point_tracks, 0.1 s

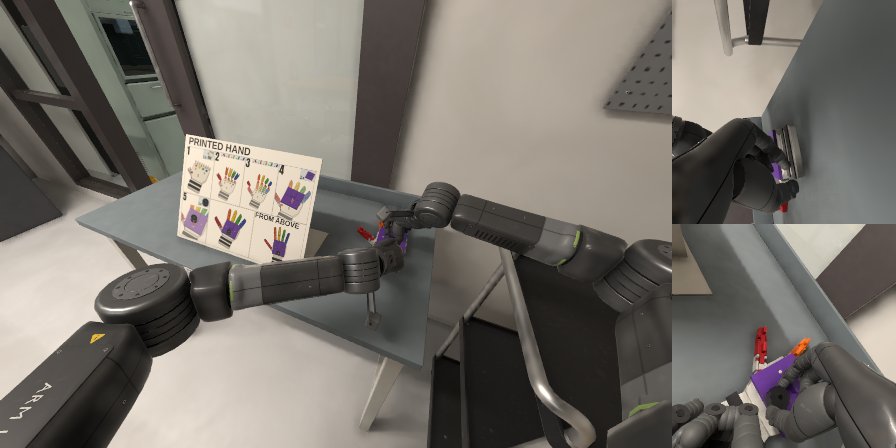R 160 51 644, -3 78 62, -19 -62 76, 13, tips 18 28 124, 17 66 125, 7 45 63, -10 43 56, -22 42 51. L 109 99 600, -18 9 98, -97 14 -19, 5, tips 15 -32 125, 15 -61 125, 6 -44 74, -10 -40 66, -21 -40 60. Base. Head -14 32. Camera 471, 3 -78 -62
0: (399.5, 206.4, 0.570)
1: (392.9, 244.8, 0.632)
2: (388.6, 237.1, 0.657)
3: (0.018, 0.028, 0.124)
4: (0.017, 0.066, 0.125)
5: (0.007, 0.045, 0.063)
6: (-0.010, 0.043, 0.056)
7: (-0.022, 0.042, 0.051)
10: (395.5, 263.5, 0.483)
11: (371.3, 260.6, 0.598)
12: (380.1, 259.0, 0.602)
13: (0.015, -0.032, 0.125)
14: (0.015, -0.061, 0.125)
15: (0.006, -0.044, 0.074)
16: (-0.010, -0.040, 0.066)
17: (-0.021, -0.040, 0.060)
base: (0.000, 0.000, 0.000)
head: (-0.240, 0.551)

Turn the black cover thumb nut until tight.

0: (399.1, 206.8, 0.570)
1: (391.7, 243.6, 0.637)
2: (388.9, 238.8, 0.653)
3: (0.019, 0.035, 0.122)
4: (0.017, 0.059, 0.123)
5: (0.007, 0.044, 0.064)
7: (-0.022, 0.042, 0.050)
10: (394.6, 265.5, 0.489)
11: (370.0, 262.9, 0.603)
12: (379.6, 261.3, 0.609)
13: (0.016, -0.032, 0.125)
14: (0.015, -0.067, 0.126)
15: (0.006, -0.043, 0.074)
